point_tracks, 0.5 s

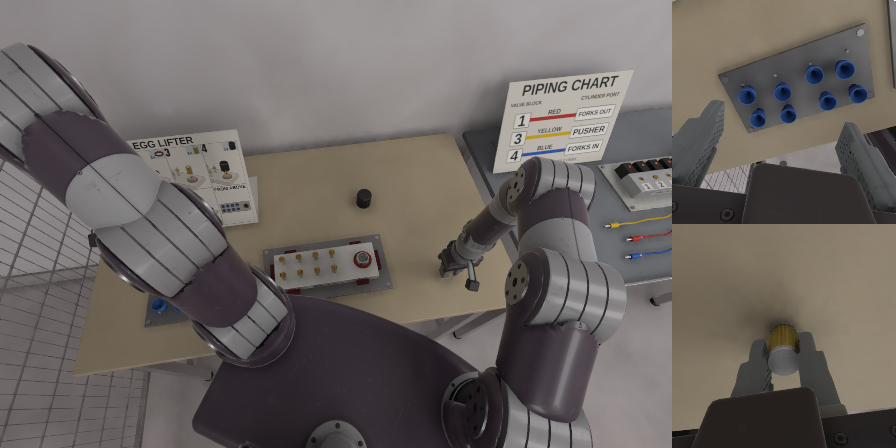R 327 137 909, 0 50 87, 98 -16 9, 25. L -409 20 719, 0 50 87, 93 31 -18, 94. Base. Camera 893, 0 -49 -87
0: (462.5, 253.1, 0.805)
1: (440.5, 271.7, 0.907)
2: (455.2, 269.0, 0.911)
10: (126.2, 202.6, 0.615)
11: (177.4, 239.5, 0.709)
12: (136.0, 223.8, 0.730)
base: (0.000, 0.000, 0.000)

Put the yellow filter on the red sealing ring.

0: (452.2, 243.3, 0.764)
1: (431.3, 263.4, 0.867)
2: (445.0, 261.0, 0.870)
10: (126.2, 202.6, 0.615)
11: (177.5, 239.5, 0.709)
12: (136.1, 223.8, 0.729)
